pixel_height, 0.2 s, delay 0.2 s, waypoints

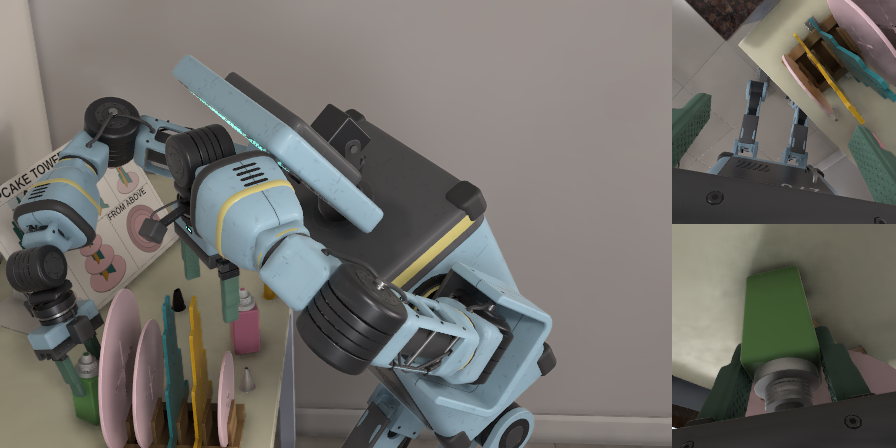R -398 1020 1214, 33 93 -17, 48 0 88, 48. L -169 751 1082, 0 100 0, -53 0 85, 110. Base. Camera 1096, 0 51 86, 100 0 0

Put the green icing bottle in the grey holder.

R091358100500501500498 L210290345 B500500501
